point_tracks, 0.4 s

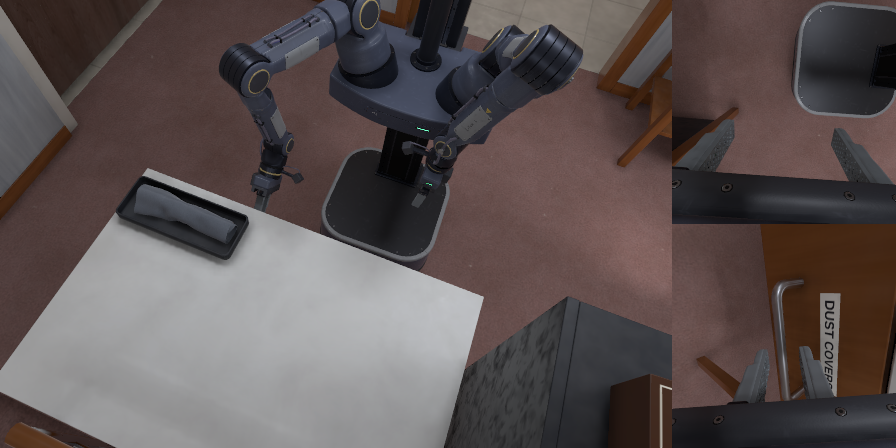R -228 -31 1419, -30 91 30, -23 24 -94, 30. L 237 -100 1313, -15 42 89, 37 -81 45, 98. Base. Camera 1940, 5 -47 -88
0: (268.4, 174.5, 1.382)
1: (261.3, 210.6, 1.442)
2: (254.9, 214.3, 1.395)
10: (436.3, 163.0, 1.205)
11: (427.5, 170.0, 1.339)
12: (415.1, 203.5, 1.286)
base: (0.000, 0.000, 0.000)

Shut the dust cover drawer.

0: (270.5, 167.4, 1.377)
1: (263.4, 203.9, 1.438)
2: (256.7, 207.6, 1.388)
10: (436.1, 162.6, 1.206)
11: (427.8, 168.4, 1.342)
12: (414.2, 205.1, 1.283)
